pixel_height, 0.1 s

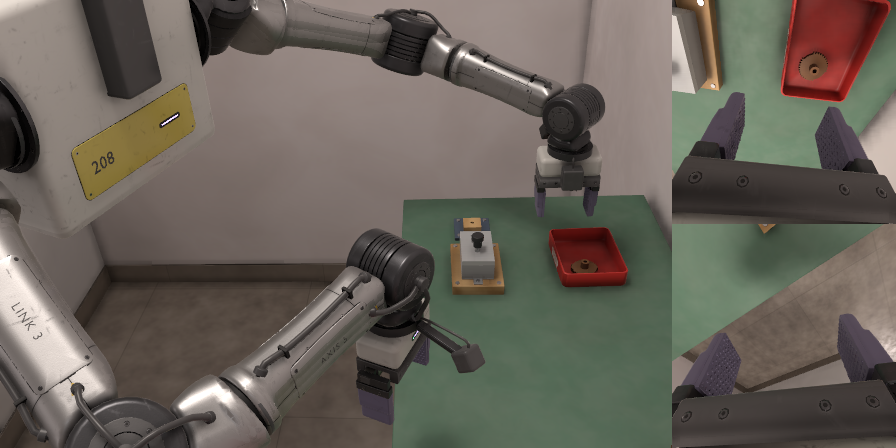R 18 637 601, 0 100 0, -49 0 -87, 94. L 330 663 1000, 1 100 0, 99 -1 -11, 69. Camera 808, -5 55 83, 100 9 0

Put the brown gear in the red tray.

R396379171500500500500 L562203149500500500525
